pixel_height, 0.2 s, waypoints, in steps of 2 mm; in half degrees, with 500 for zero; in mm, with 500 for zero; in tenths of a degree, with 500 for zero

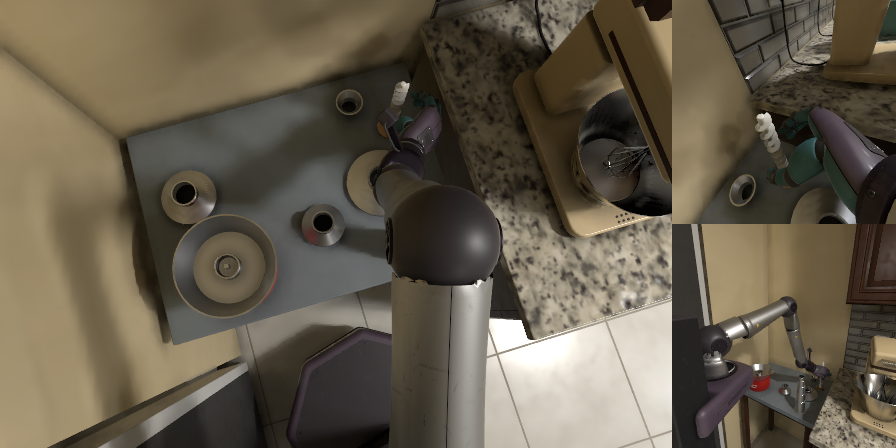R 130 888 385, -32 69 65, 89 0 45, 57, tips 15 8 124, 24 80 125, 6 81 125, -10 40 66, -21 39 60. Base. Camera 1803, 0 98 17, 100 0 0

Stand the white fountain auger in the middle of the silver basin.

R398104453500500500497t500502500i500496499m500497500r500500500l499500500 B500500500
